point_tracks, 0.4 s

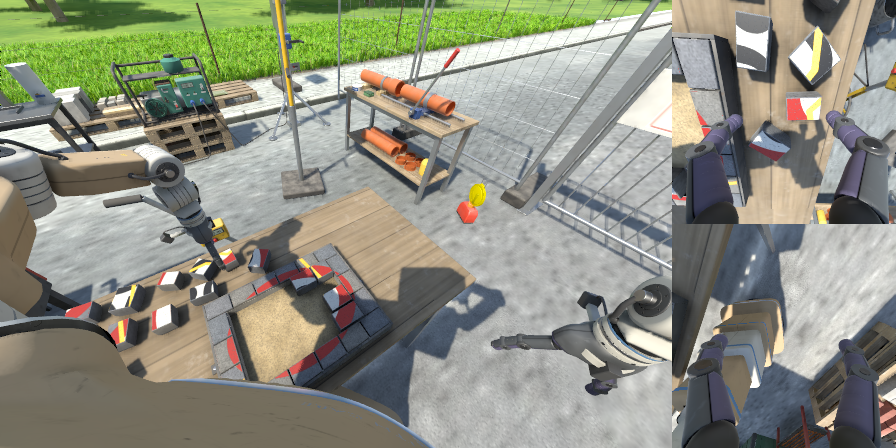R 380 258 411, 0 68 73, 88 35 -32, 126, tips 0 -74 146, 0 74 147. L -366 90 689, 0 69 73, -60 -58 55, 98, tips 0 58 146, 0 -57 147. Base. Camera 1484, 0 -68 -73
0: (599.8, 346.1, 0.323)
1: (498.6, 343.7, 0.435)
2: (593.3, 387.9, 0.388)
3: (0.000, -0.074, 0.146)
4: (0.000, 0.074, 0.147)
10: (197.9, 225.8, 0.602)
11: (209.6, 240.4, 0.722)
12: (221.7, 265.5, 0.657)
13: (0.000, 0.058, 0.146)
14: (0.000, -0.057, 0.147)
base: (0.000, 0.000, 0.000)

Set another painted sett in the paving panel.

0: (600.0, 346.2, 0.323)
1: (498.6, 343.8, 0.435)
2: (593.3, 388.0, 0.388)
10: (205.3, 222.6, 0.645)
11: (214.6, 236.4, 0.765)
12: (227.6, 259.7, 0.702)
14: (0.000, -0.058, 0.147)
